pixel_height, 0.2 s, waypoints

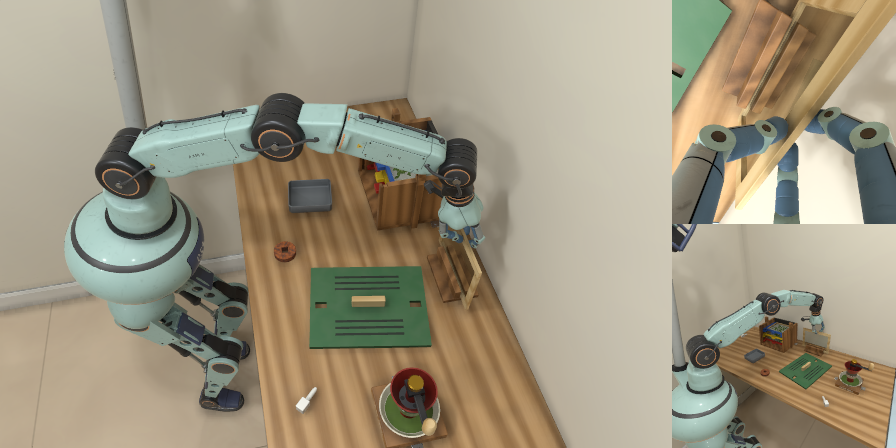R 282 1000 775, 21 98 4, 96 -21 18, 16, tips 0 -5 144, 17 14 148, -17 14 147. Base. Camera 1164, -1 77 63, 100 1 0

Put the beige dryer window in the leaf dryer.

R461237165500500500499t500516492i501488496m500488496 B500500500
